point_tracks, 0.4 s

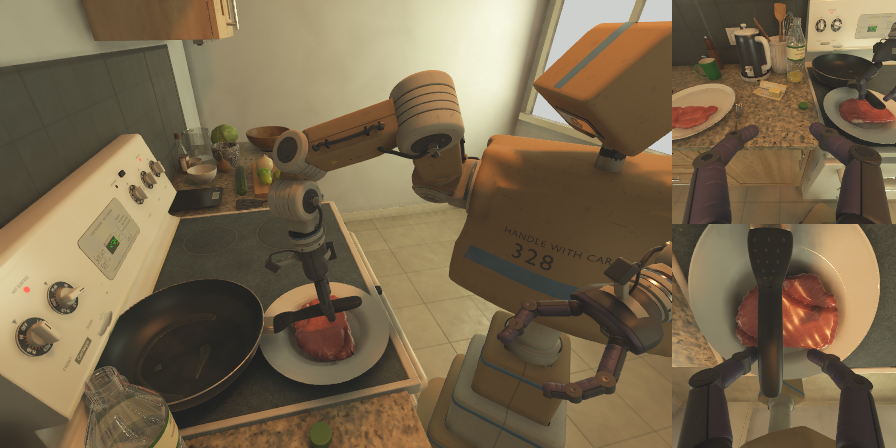R -15 155 654, 22 83 51, -13 -50 86, 54, tips 0 -36 146, 0 35 146. L 240 167 404, -87 49 4, -24 -49 84, 59, tips 0 38 146, 0 -38 146. Camera 552, -1 -86 -51
0: (312.1, 253.5, 0.592)
1: (329.7, 314.1, 0.622)
2: (325.6, 287.9, 0.685)
3: (0.000, -0.036, 0.146)
4: (0.000, 0.035, 0.146)
10: (617.4, 312.0, 0.399)
11: (507.7, 333.7, 0.437)
12: (555.2, 387.8, 0.371)
13: (0.000, 0.038, 0.146)
14: (0.000, -0.038, 0.146)

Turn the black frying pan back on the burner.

0: (303.5, 233.1, 0.651)
1: (322.7, 286.1, 0.690)
2: (310.5, 266.5, 0.747)
3: (0.000, -0.035, 0.146)
4: (0.000, 0.035, 0.147)
10: (617.4, 312.0, 0.399)
11: (507.6, 333.5, 0.437)
12: (555.5, 388.0, 0.370)
